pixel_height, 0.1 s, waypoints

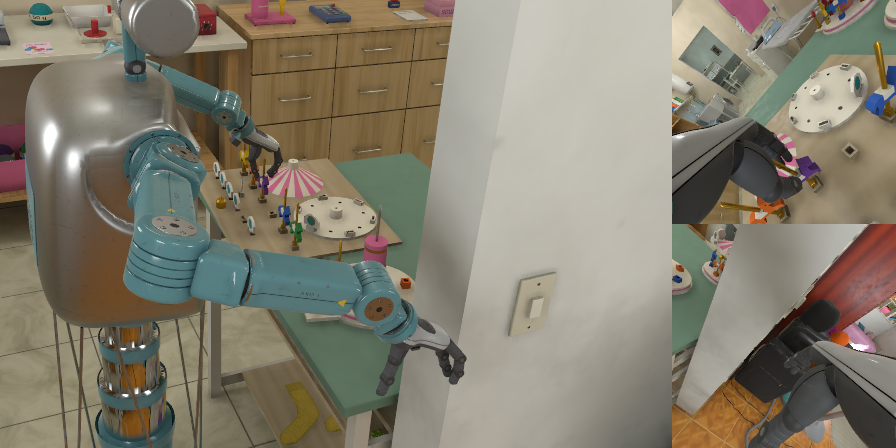R 183 819 961, 0 100 0, 92 0 39, 96, tips 15 -12 123, 21 106 124, 4 106 125. L -126 982 1968, -3 100 6, -92 0 -38, 24, tips 15 -27 125, 21 -66 125, 4 -66 125. Base. Camera 1084, 4 50 87, 100 -7 0

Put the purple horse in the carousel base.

R416379265 L262181074500500501499t500500500i500500500m500501500 B499500500
